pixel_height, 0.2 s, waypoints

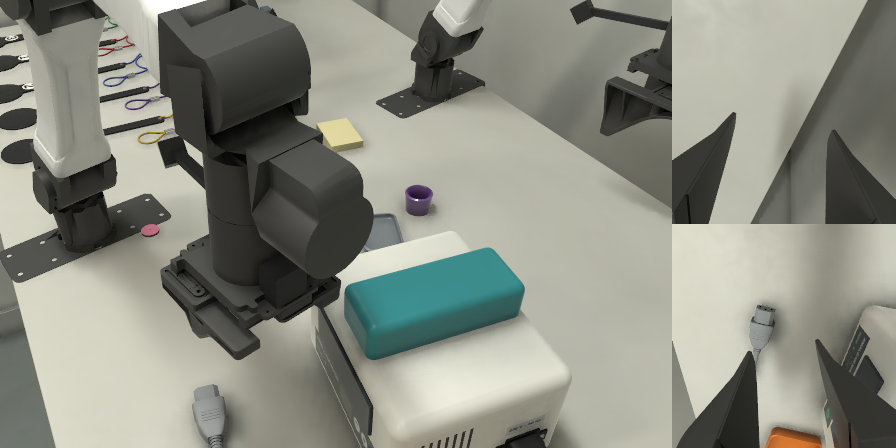R -97 426 403, -5 100 -1, 73 4 68, 50. L 369 428 742, -3 100 -1, 78 3 63, 75. Camera 536, 0 63 78, 100 -1 0

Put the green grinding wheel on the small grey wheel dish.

R221284107498492499489
